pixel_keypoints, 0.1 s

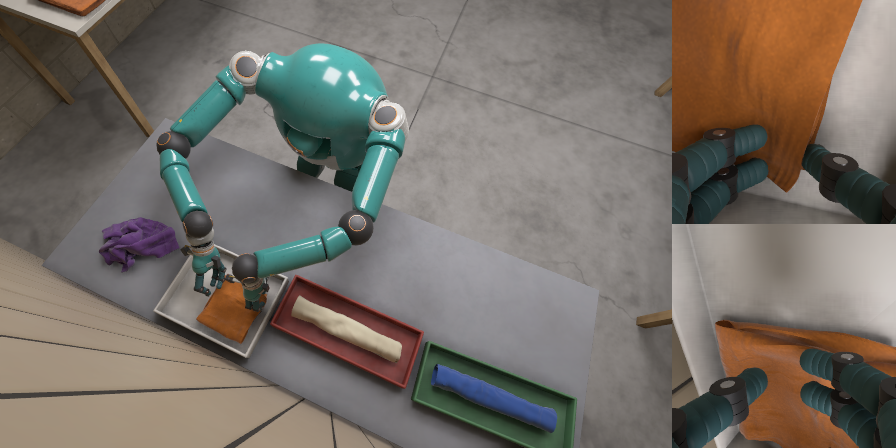R -375 191 1055, -5 81 58, 37 -53 77, 20, tips 0 -19 145, 12 18 147, -12 18 147. L -235 227 1089, -4 49 87, 27 -83 48, 19, tips 0 19 145, 12 -19 147, -12 -17 146. Base. Camera 1116, 2 -42 -91

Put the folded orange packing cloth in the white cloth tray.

R369548500t500500500i500500500m500500500 L418587495426596497421618493t500500500i500501500m500500500 B500500500
